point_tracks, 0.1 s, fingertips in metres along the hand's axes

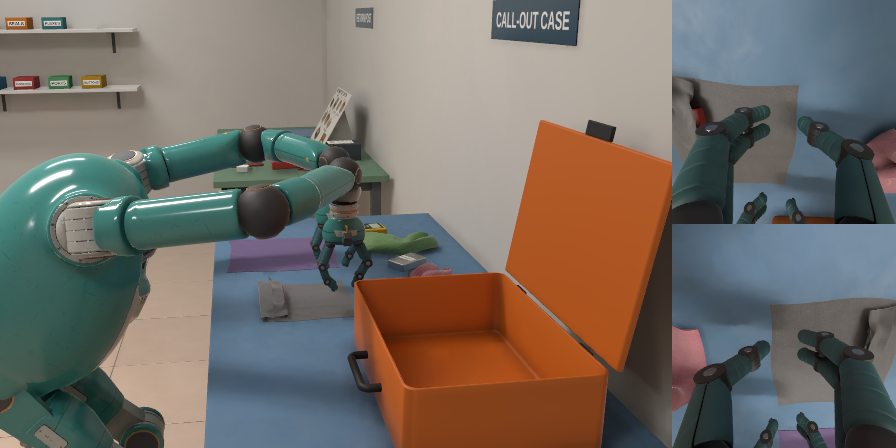R 17 124 1595, 1 96 27, -99 4 -13, 30, tips 0 -24 145, 12 23 146, -12 23 147. L -1 86 1740, 1 96 27, 99 -5 15, 30, tips 0 24 146, 12 -23 147, -12 -23 147. Base. Camera 1419, -1 -96 -27
0: (342.9, 226.9, 1.563)
1: (354.6, 280.0, 1.599)
2: (331.6, 281.2, 1.592)
3 thumb: (0.000, -0.024, 0.145)
4 index: (0.012, 0.023, 0.146)
5 middle: (-0.012, 0.023, 0.147)
10: (334.1, 210.3, 1.708)
11: (344.9, 259.1, 1.744)
12: (323.8, 260.3, 1.737)
13 thumb: (0.000, 0.024, 0.146)
14 index: (0.012, -0.023, 0.147)
15 middle: (-0.012, -0.023, 0.147)
base: (0.000, 0.000, 0.000)

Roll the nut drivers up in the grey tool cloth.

0: (343.4, 229.2, 1.564)
1: (355.0, 282.1, 1.600)
2: (332.1, 283.4, 1.593)
3 thumb: (0.000, -0.025, 0.146)
10: (334.5, 212.5, 1.708)
11: (345.3, 261.3, 1.745)
12: (324.4, 262.5, 1.737)
15 middle: (-0.012, -0.024, 0.146)
